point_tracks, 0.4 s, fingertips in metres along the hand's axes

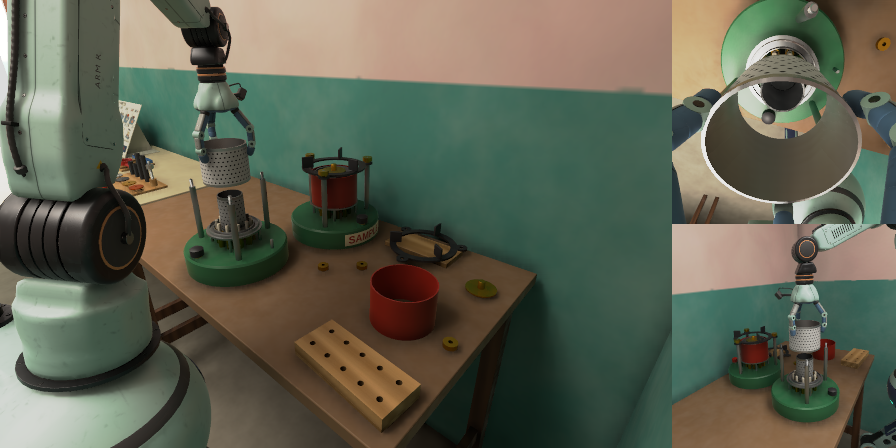R -260 -170 864, 2 90 42, 57 34 -75, 104, tips 0 -62 147, 51 29 147, -51 29 147. Base. Camera 506, -2 -90 -43
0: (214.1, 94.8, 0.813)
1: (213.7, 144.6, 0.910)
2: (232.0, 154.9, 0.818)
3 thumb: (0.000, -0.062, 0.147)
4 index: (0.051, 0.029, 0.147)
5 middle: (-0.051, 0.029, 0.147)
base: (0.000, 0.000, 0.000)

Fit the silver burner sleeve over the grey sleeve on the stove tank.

0: (215.4, 105.0, 0.824)
1: (215.7, 153.5, 0.917)
2: (231.5, 163.5, 0.835)
3 thumb: (0.000, -0.048, 0.147)
4 index: (0.030, 0.017, 0.145)
5 middle: (-0.030, 0.018, 0.145)
